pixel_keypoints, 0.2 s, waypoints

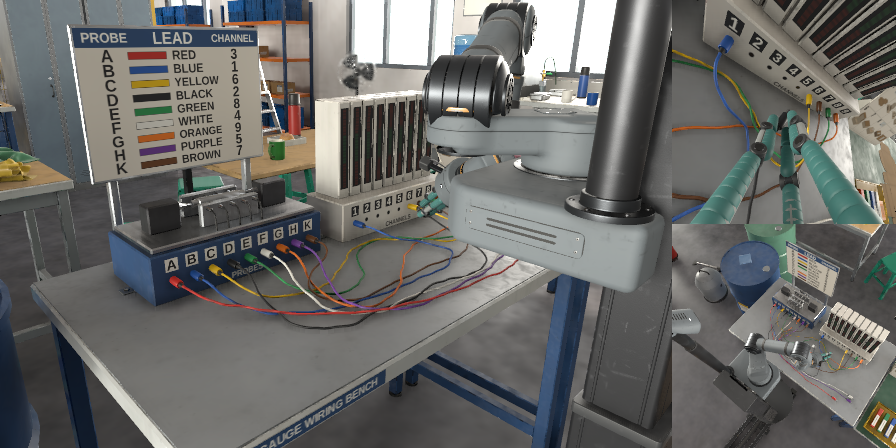R 223 -37 1296, -30 31 90, -23 -94 25, 18. Base. Camera 480, 0 -94 -33

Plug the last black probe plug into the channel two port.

R602456500575489495572479491
